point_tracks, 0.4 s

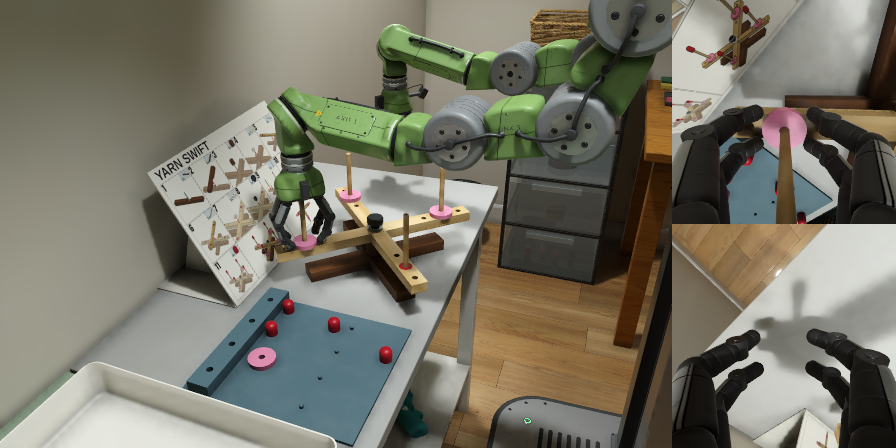R 151 -203 1540, 5 87 49, 41 43 -80, 45, tips 19 -30 147, 18 30 147, -18 30 146, -18 -30 146. L -64 23 1193, 5 87 50, 95 -20 26, 42, tips 18 29 146, 18 -28 147, -18 -29 147, -18 29 147. Base. Camera 703, -5 -87 -49
0: (393.8, 97.8, 1.481)
1: (387.9, 139.4, 1.566)
2: (400.4, 147.6, 1.514)
3: (0.019, -0.030, 0.147)
4: (0.018, 0.030, 0.147)
5: (-0.018, 0.030, 0.146)
6: (-0.018, -0.030, 0.146)
10: (297.7, 179.9, 1.134)
11: (317.3, 231.5, 1.201)
12: (287.5, 237.8, 1.185)
13: (0.018, 0.029, 0.146)
14: (0.018, -0.028, 0.147)
15: (-0.018, -0.029, 0.147)
16: (-0.018, 0.029, 0.147)
base: (0.000, 0.000, 0.000)

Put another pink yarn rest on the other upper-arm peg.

0: (393.6, 97.9, 1.481)
1: (387.7, 139.5, 1.566)
2: (400.2, 147.7, 1.514)
6: (-0.018, -0.031, 0.146)
10: (297.0, 172.0, 1.121)
11: (318.6, 224.2, 1.190)
12: (285.0, 231.4, 1.172)
13: (0.018, 0.033, 0.147)
14: (0.018, -0.033, 0.146)
15: (-0.018, -0.033, 0.147)
16: (-0.018, 0.033, 0.147)
